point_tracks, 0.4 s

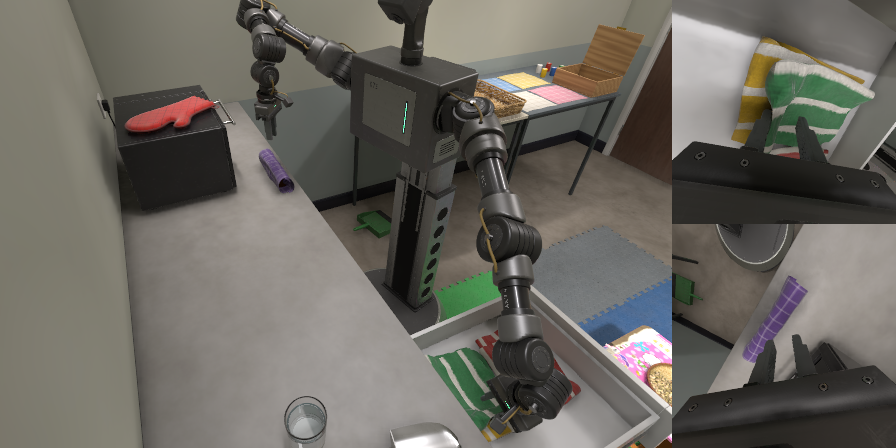R -226 -315 1393, 0 78 63, -29 60 -75, 24. L 363 426 924, -15 53 84, -40 -81 43, 35. Camera 1739, 0 -78 -63
0: (266.8, 100.0, 1.318)
1: (273.1, 130.6, 1.409)
2: (267.9, 136.0, 1.377)
10: (518.9, 397.8, 0.824)
11: (484.4, 394.3, 0.936)
12: (497.9, 418.1, 0.912)

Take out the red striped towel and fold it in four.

0: (266.8, 100.0, 1.318)
1: (273.0, 130.6, 1.410)
2: (267.9, 136.0, 1.377)
10: (525.5, 391.6, 0.800)
11: (491.5, 393.2, 0.909)
12: (506.7, 417.4, 0.882)
